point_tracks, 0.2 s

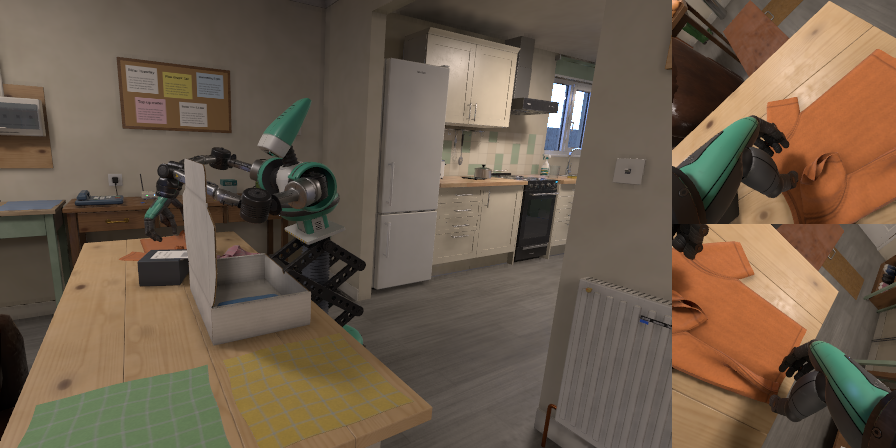R -657 -9 1544, 35 85 39, -81 48 -33, 37, tips 15 21 124, 21 73 125, 4 73 126, -12 73 122, -28 75 109. L -601 36 1315, 31 88 37, 83 -44 35, 37, tips 15 -21 124, 21 -73 125, 4 -73 125, -12 -73 121, -28 -75 109. Base. Camera 1205, 3 -98 -21
0: (161.8, 195.4, 1.498)
1: (183.6, 217.5, 1.554)
2: (170.6, 224.1, 1.535)
3: (0.015, 0.021, 0.124)
4: (0.021, 0.073, 0.125)
5: (0.004, 0.073, 0.126)
6: (-0.012, 0.073, 0.122)
7: (-0.028, 0.075, 0.109)
10: (148.8, 202.7, 1.271)
11: (173.3, 229.5, 1.325)
12: (157.5, 236.7, 1.305)
13: (0.015, -0.021, 0.124)
14: (0.021, -0.073, 0.125)
15: (0.004, -0.073, 0.125)
16: (-0.012, -0.073, 0.121)
17: (-0.028, -0.075, 0.109)
base: (0.000, 0.000, 0.000)

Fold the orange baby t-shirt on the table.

0: (163.3, 195.1, 1.500)
1: (184.8, 217.4, 1.555)
2: (171.7, 223.9, 1.536)
3: (0.015, 0.020, 0.124)
5: (0.004, 0.073, 0.125)
6: (-0.012, 0.073, 0.121)
10: (151.3, 202.7, 1.275)
11: (175.6, 229.5, 1.328)
12: (159.9, 236.6, 1.309)
